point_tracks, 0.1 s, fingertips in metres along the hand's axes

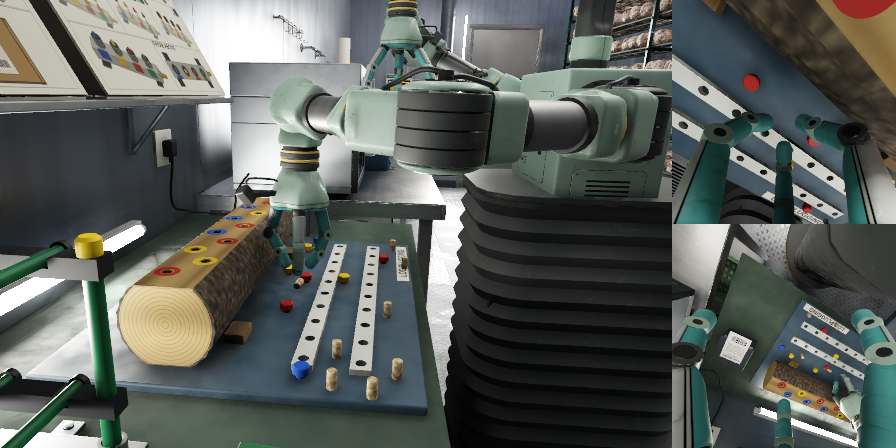R 135 -284 1034, -2 97 26, -10 26 -96, 142, tips 0 -82 147, 71 41 147, -71 41 147. L -61 61 768, -4 97 23, -90 -13 41, 28, tips 0 22 147, 19 -11 147, -19 -11 147. Base. Camera 331, 2 -97 -26
0: (400.3, 31.9, 1.003)
1: (396.4, 91.7, 1.112)
2: (398.6, 91.2, 0.957)
3 thumb: (0.000, -0.082, 0.147)
4 index: (0.071, 0.041, 0.147)
5 middle: (-0.071, 0.041, 0.147)
10: (298.5, 186.7, 0.740)
11: (284.1, 258.5, 0.777)
12: (310.2, 263.4, 0.758)
13 thumb: (0.000, 0.022, 0.147)
14 index: (0.019, -0.011, 0.147)
15 middle: (-0.019, -0.011, 0.147)
base: (0.000, 0.000, 0.000)

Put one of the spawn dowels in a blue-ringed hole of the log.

0: (400.3, 31.9, 1.003)
1: (396.4, 91.7, 1.112)
2: (398.5, 91.2, 0.956)
10: (300.5, 185.3, 0.748)
11: (283.8, 257.8, 0.778)
12: (313.1, 260.0, 0.773)
14 index: (0.018, -0.011, 0.147)
